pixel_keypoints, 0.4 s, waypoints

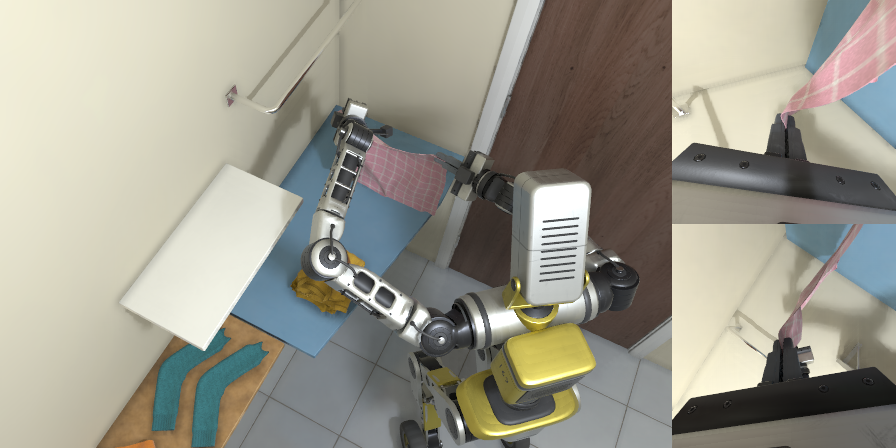R 257 -161 1466, -67 -50 55, -35 87 35, 2. L 24 -284 1540, -11 -44 89, -33 86 39, 2. Base. Camera 1554, 0 -50 -86

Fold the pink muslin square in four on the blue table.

R642437504604400505601408503 L514357505507341504509333506 B500500500
